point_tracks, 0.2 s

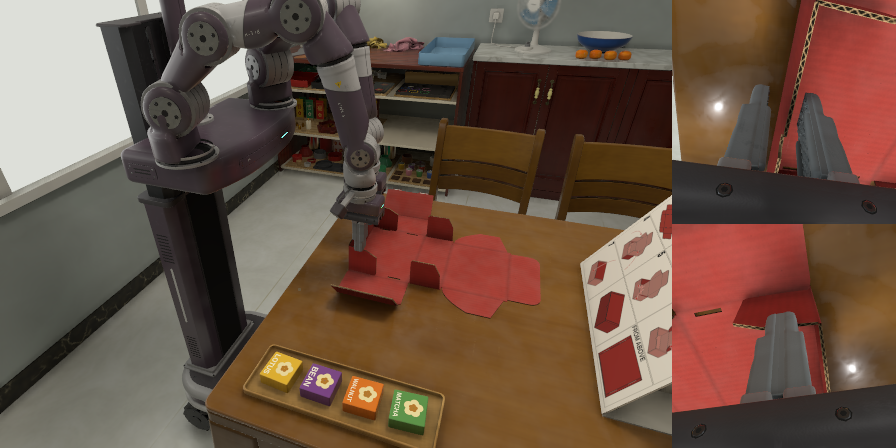R 55 45 980, 2 85 53, -93 -18 33, 0. L 73 -17 1095, 2 85 53, 93 17 -32, 24. Base. Camera 1432, -3 -85 -53
0: (359.5, 196.2, 0.916)
1: (363.3, 243.6, 0.976)
2: (354.9, 241.9, 0.983)
10: (364.2, 173.4, 1.032)
11: (371.9, 217.9, 1.088)
12: (355.4, 215.0, 1.102)
base: (0.000, 0.000, 0.000)

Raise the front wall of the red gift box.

0: (359.3, 197.3, 0.918)
1: (363.1, 244.6, 0.978)
2: (354.8, 242.9, 0.985)
10: (365.0, 178.4, 1.038)
11: (372.7, 222.4, 1.094)
12: (356.2, 219.5, 1.108)
